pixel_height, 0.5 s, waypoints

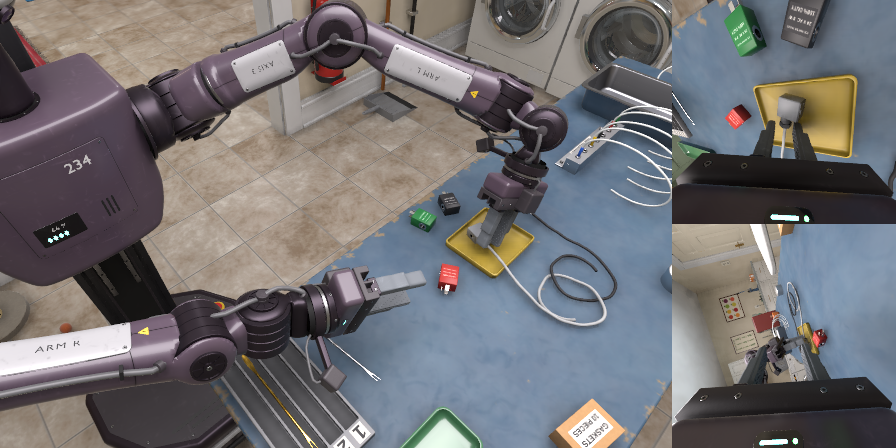R 90 523 342, 91 21 36, -26 96 10, 48. L 264 610 504, -27 90 -34, 83 39 39, 25. Camera 642, -1 75 67, 100 2 0

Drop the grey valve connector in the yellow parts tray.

R406288120 L492231046500500500511
